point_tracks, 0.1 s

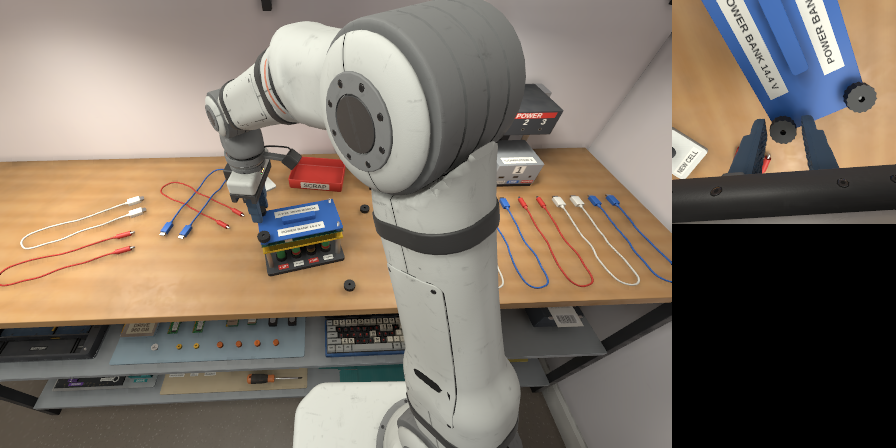R -161 -30 652, -1 66 75, -11 74 -66, 33. Base. Camera 582, 0 -67 -74
0: (247.1, 163.0, 0.562)
1: (262.1, 200.3, 0.669)
2: (255.4, 218.1, 0.634)
base: (0.000, 0.000, 0.000)

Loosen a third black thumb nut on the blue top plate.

0: (246.9, 163.1, 0.562)
1: (264.0, 203.2, 0.664)
2: (253.6, 215.1, 0.640)
